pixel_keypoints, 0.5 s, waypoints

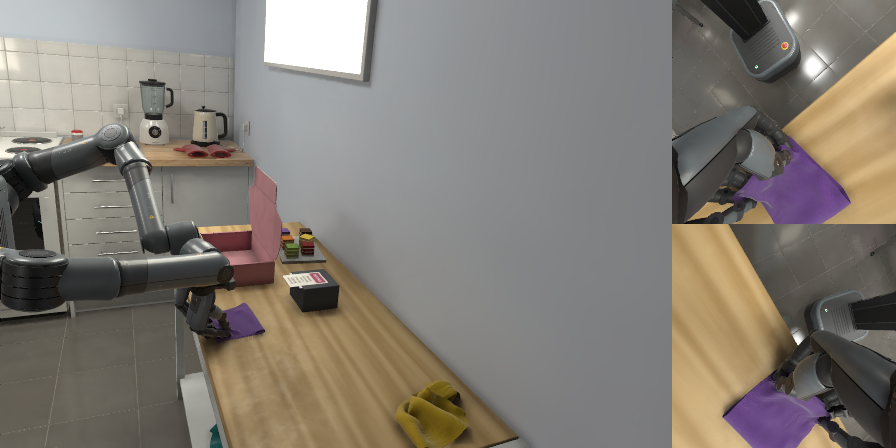R -278 263 1186, 41 53 74, -61 77 -21, 0, tips 16 41 124, 24 51 125, 6 51 126, -13 48 121. L -338 229 1270, 62 66 42, 70 -71 8, 0, tips 18 -47 119, 25 -60 124, 6 -58 124, -13 -55 121. Base. Camera 1478, 9 -94 -32

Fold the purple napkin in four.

R358625499391647500385660499t502495500i500506500m500506499r500508500 L339583499377618500369631499t499516505i500499502m500497501r499494500 B500500500
